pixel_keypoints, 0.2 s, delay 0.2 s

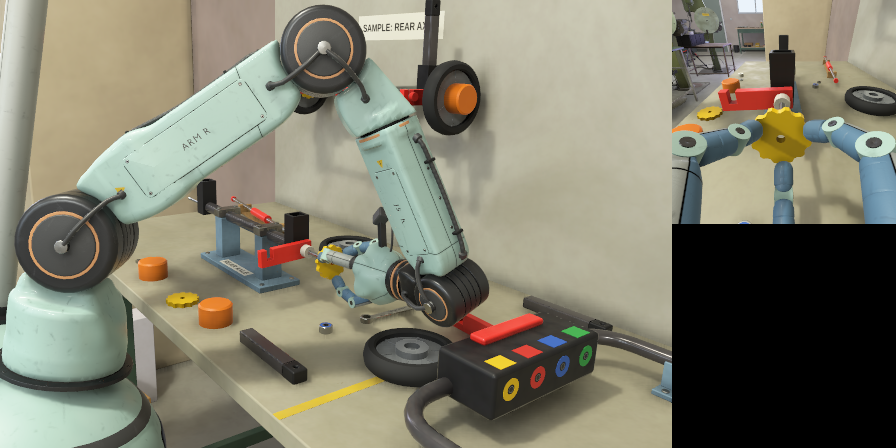R 4 66 1018, -60 -9 80, 72 38 58, 41, tips 0 -29 145, 24 13 145, -24 13 145. Base. Camera 422, 2 -97 -25

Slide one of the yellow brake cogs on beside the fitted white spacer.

R547583510490550510508564503t500515494i481489491m519489491 B500500500
